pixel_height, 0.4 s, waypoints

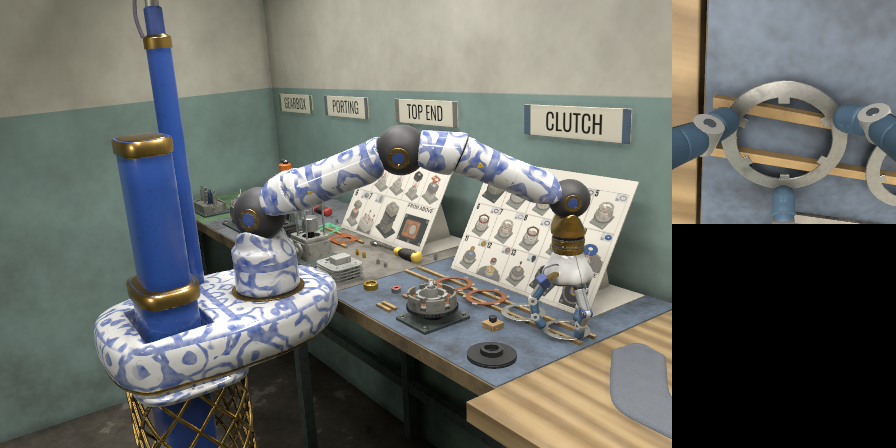R 411 558 1159, 0 100 0, -22 0 98, 72, tips 0 -42 146, 39 22 147, -39 22 147. Base. Camera 580, -2 27 96, 100 8 0

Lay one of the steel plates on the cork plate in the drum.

R562309049499499500486t500514497i481489495m518490495 B500500500
